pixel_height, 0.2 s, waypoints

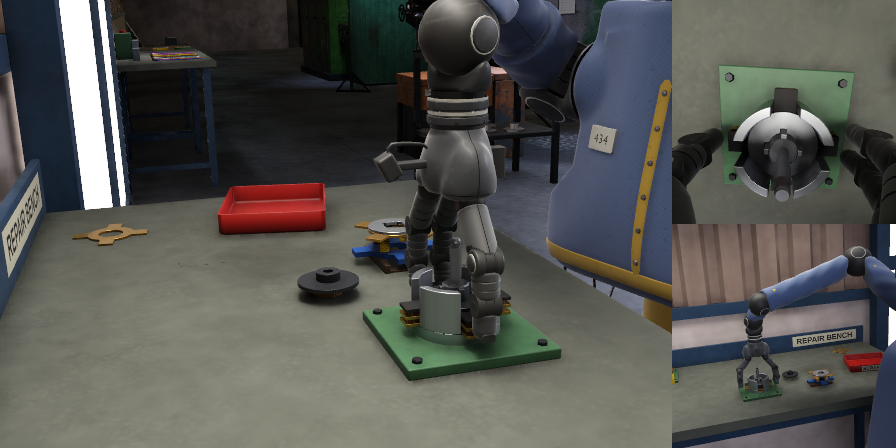R 114 296 777, -1 100 -1, -23 0 97, 128, tips 0 -76 177, 15 75 178, -15 74 178. Base. Camera 347, -1 27 96, 100 4 0

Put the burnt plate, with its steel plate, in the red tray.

R453292051500500500497t500505500i500496500m500497500 B500500500
